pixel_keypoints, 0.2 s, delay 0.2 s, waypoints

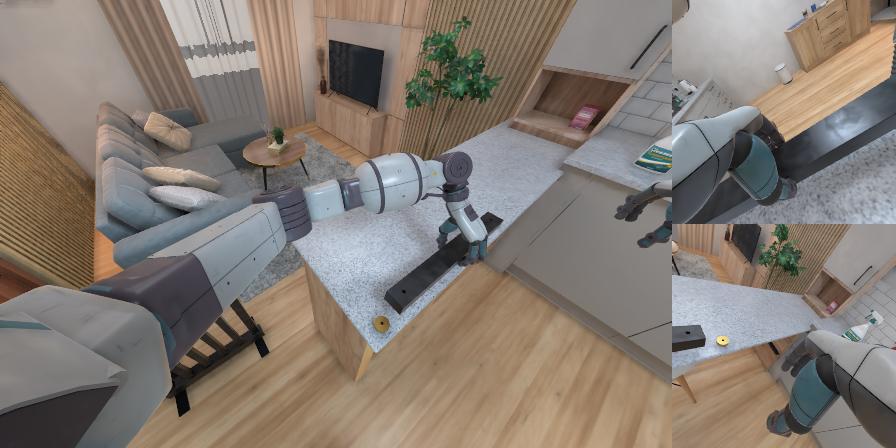R 751 7 559, 0 69 72, 34 -68 65, 75, tips 21 10 153, 30 105 155, 6 106 155. L 351 85 674, -1 71 70, -61 -56 56, 49, tips 20 -24 153, 29 -93 154, 5 -94 155. Base. Head 20 46. Camera 1459, 0 -69 -72

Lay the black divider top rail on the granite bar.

R850444498807521503789485495t500501500i500500500m500500500 L633507529609538521624555534t503461488i500527493m500515495 B500500500 E498501
